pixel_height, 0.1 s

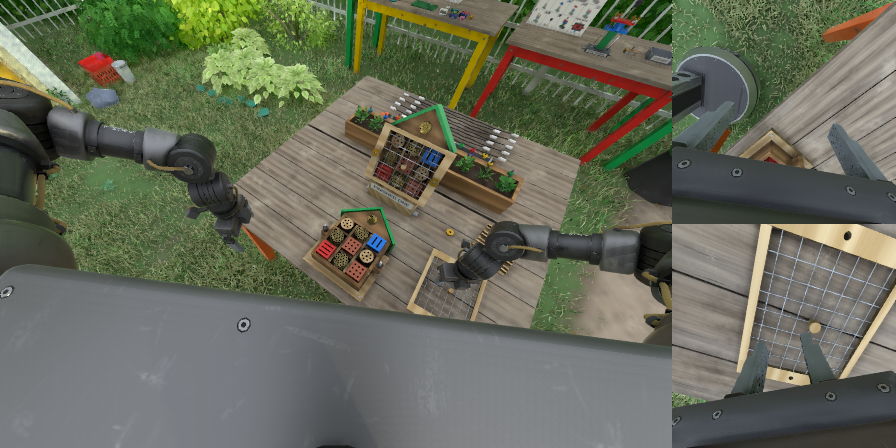R 369 754 191, 0 100 0, 100 0 -6, 38. L -281 617 312, 1 100 0, 6 0 100, 110. Base. Camera 848, 0 88 48, 100 0 0

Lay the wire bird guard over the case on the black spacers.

R453286071501512500500 L244230231 B500500500
